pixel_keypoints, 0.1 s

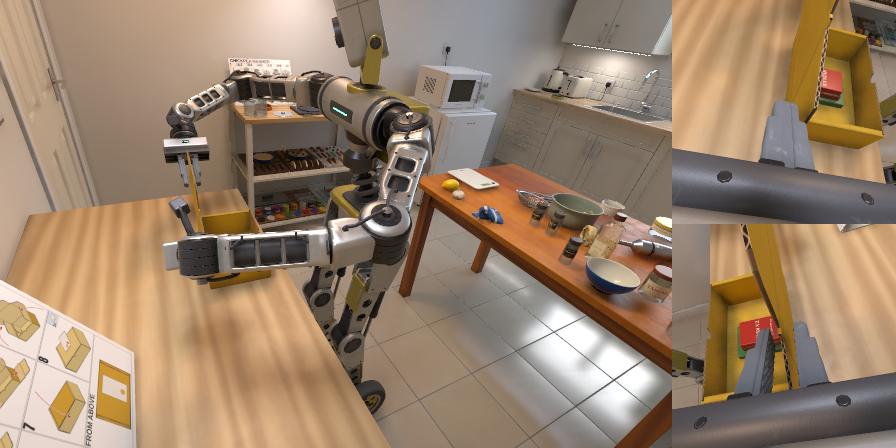R -376 -112 917, 28 91 -31, -91 15 -39, 19. L -288 50 723, -40 1 92, 91 -14 39, 0. Base. Camera 1466, 10 -85 -53

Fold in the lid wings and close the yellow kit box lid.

R349378500360434496352435504 L363540500368533501353536498 B500500500
